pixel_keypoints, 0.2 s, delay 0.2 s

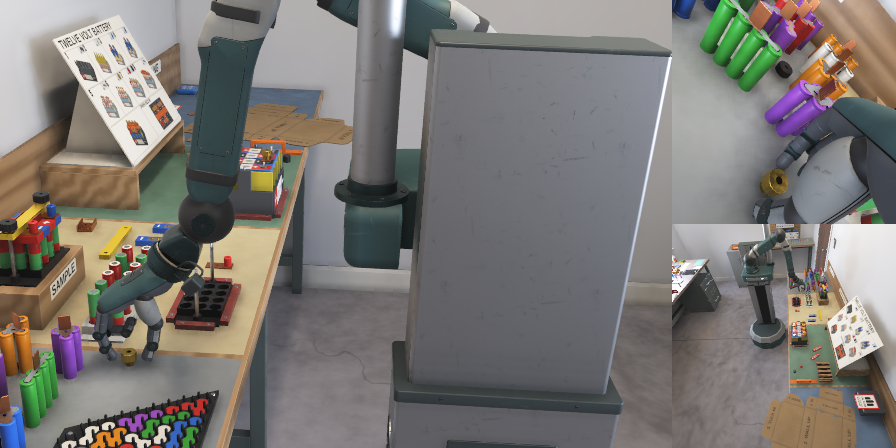R -295 183 1099, -4 93 38, -100 -2 -4, 20, tips 15 22 124, 15 71 125, 7 44 74. Base. Camera 1431, 4 -93 -37

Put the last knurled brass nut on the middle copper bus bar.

R288576500306689500282689500t500504500i500495500m500500500 B500500500
